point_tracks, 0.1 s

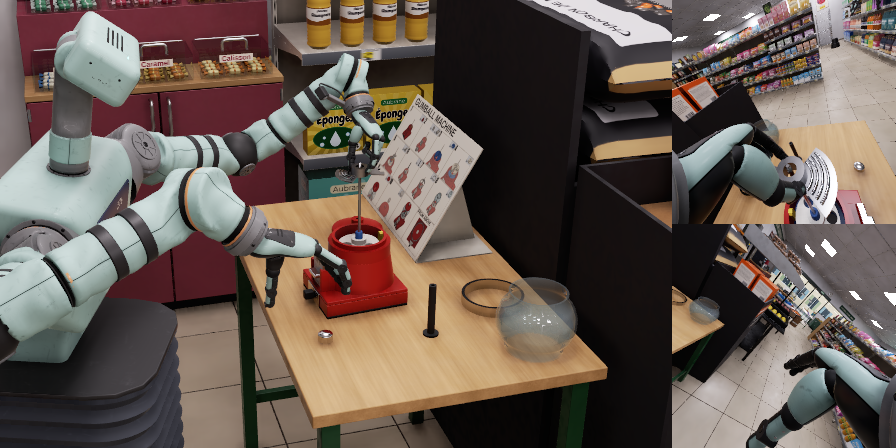R -39 89 1296, 20 84 51, 97 -23 -1, 81, tips 13 -10 103, 18 89 104, 3 90 105. L 50 -117 2014, -25 96 10, -77 -26 59, 18, tips 13 -17 104, 12 -58 105, 5 -38 52. Base. Camera 1037, 0 -91 -42
0: (284.6, 214.0, 1.235)
1: (268.1, 299.9, 1.297)
2: (342.9, 282.4, 1.296)
3: (0.013, -0.010, 0.103)
4: (0.018, 0.089, 0.104)
5: (0.003, 0.090, 0.105)
10: (374.9, 108.1, 2.002)
11: (352.4, 163.4, 2.025)
12: (367.1, 167.7, 2.003)
13: (0.013, -0.017, 0.104)
14: (0.012, -0.058, 0.105)
15: (0.005, -0.038, 0.052)
base: (0.000, 0.000, 0.000)

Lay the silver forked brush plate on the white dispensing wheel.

0: (284.7, 214.1, 1.235)
1: (268.2, 300.0, 1.297)
2: (343.0, 282.4, 1.296)
10: (374.5, 127.2, 2.019)
11: (355.1, 182.7, 2.038)
12: (363.8, 185.4, 2.024)
13: (0.014, -0.028, 0.102)
14: (0.014, -0.047, 0.102)
15: (0.005, -0.037, 0.053)
